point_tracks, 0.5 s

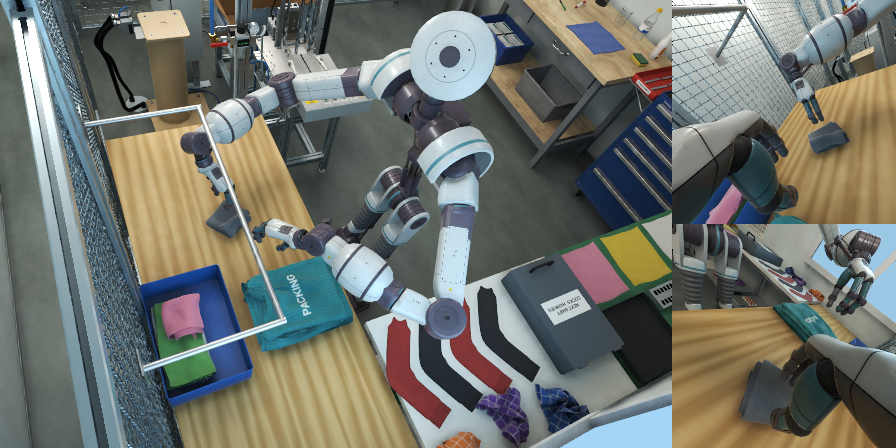R -442 -103 1870, -18 56 81, 73 62 -27, 48, tips 21 24 153, 30 92 154, 5 93 154. L -227 61 1671, -40 41 82, 83 55 13, 51, tips 21 -23 153, 30 -94 154, 6 -93 154. Base. Camera 1669, 19 -54 -82
0: (221.3, 177.0, 1.773)
1: (215.9, 191.4, 1.879)
2: (227.6, 202.0, 1.860)
3: (0.021, 0.024, 0.153)
4: (0.030, 0.092, 0.154)
5: (0.005, 0.093, 0.154)
10: (280.5, 226.7, 1.573)
11: (278.4, 246.0, 1.676)
12: (261.3, 235.1, 1.667)
13: (0.021, -0.023, 0.153)
14: (0.030, -0.094, 0.154)
15: (0.006, -0.093, 0.154)
base: (0.000, 0.000, 0.000)

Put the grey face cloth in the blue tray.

0: (222.6, 187.9, 1.775)
1: (215.5, 202.0, 1.878)
2: (229.8, 210.7, 1.869)
3: (0.021, 0.023, 0.154)
10: (282.3, 227.8, 1.571)
11: (279.7, 247.0, 1.674)
12: (262.5, 235.9, 1.663)
13: (0.021, -0.022, 0.153)
